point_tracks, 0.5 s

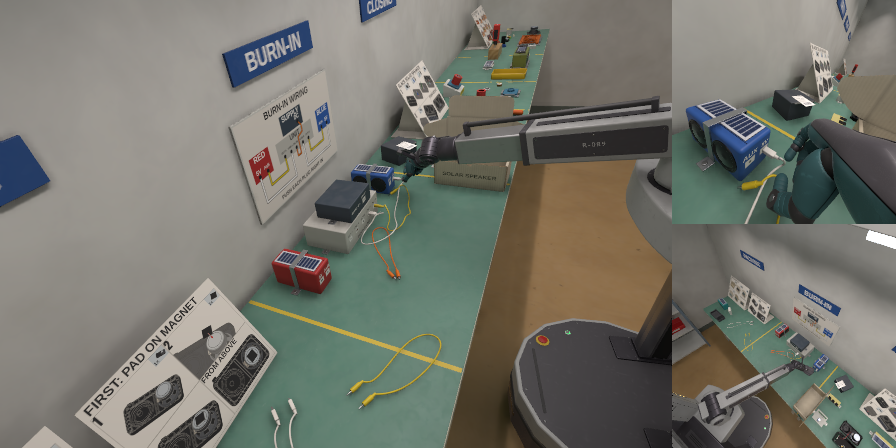R 258 -178 1400, -28 67 68, 21 -65 73, 5, tips 17 30 104, 18 65 105, 6 36 87, -9 31 78, -18 32 70. Base. Camera 785, -15 -80 -58
0: (416.6, 150.4, 1.318)
1: (402.8, 177.9, 1.391)
2: (403.3, 174.2, 1.410)
3: (0.017, 0.030, 0.104)
4: (0.018, 0.065, 0.105)
5: (0.006, 0.036, 0.087)
6: (-0.009, 0.031, 0.078)
7: (-0.018, 0.032, 0.070)
base: (0.000, 0.000, 0.000)

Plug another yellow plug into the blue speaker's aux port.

0: (418.4, 147.6, 1.321)
1: (404.4, 176.5, 1.385)
2: (404.5, 173.1, 1.405)
7: (-0.018, 0.032, 0.071)
